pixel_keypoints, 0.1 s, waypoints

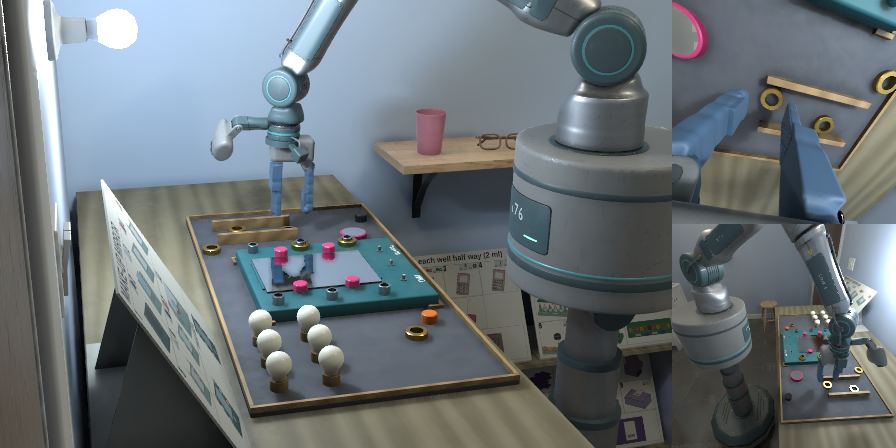R -113 -31 1870, -7 94 33, -97 1 -23, 44. Base. Camera 663, 1 -94 -34

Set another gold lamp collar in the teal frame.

R446400502459485503427487503 B500500500
